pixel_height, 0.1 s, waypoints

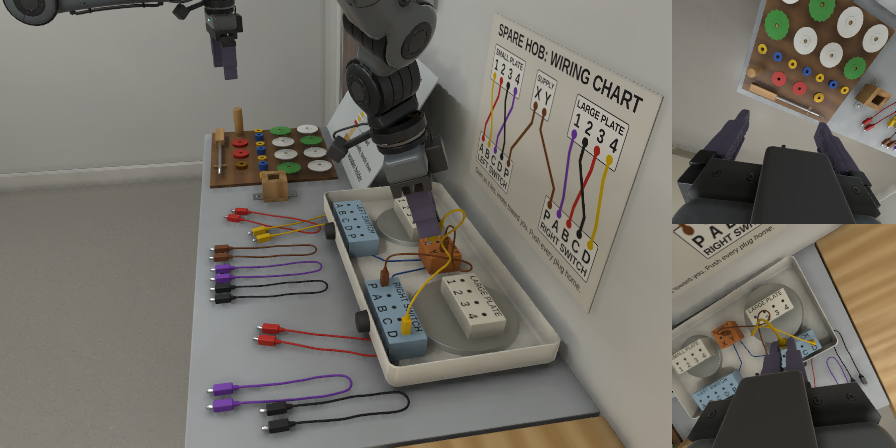R 129 392 617, 35 94 -5, -14 0 -99, 11. L -253 374 1255, 0 100 0, 40 0 -91, 94. Base. Camera 589, 1 54 84, 100 -1 0

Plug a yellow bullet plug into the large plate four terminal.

R466246160491535469489 L224066215 B500500500
